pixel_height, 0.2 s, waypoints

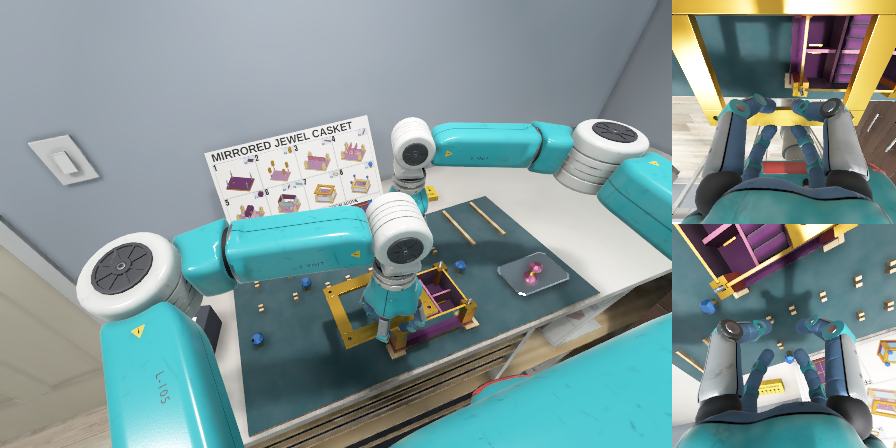R 107 479 469, 0 100 0, -63 0 78, 39, tips 0 -27 123, 27 0 123, 0 26 123, -26 0 123. L 51 473 258, 0 100 -1, 42 1 91, 27, tips 0 20 122, 21 0 122, 0 -21 122, -21 0 123. Base. Camera 611, -6 68 73, 100 9 0

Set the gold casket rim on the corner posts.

R398216125500542500500t500500500i501500500m500500500r500500500 L420305139501502500485t500477486i465498475m500534477r536498475 B500500500
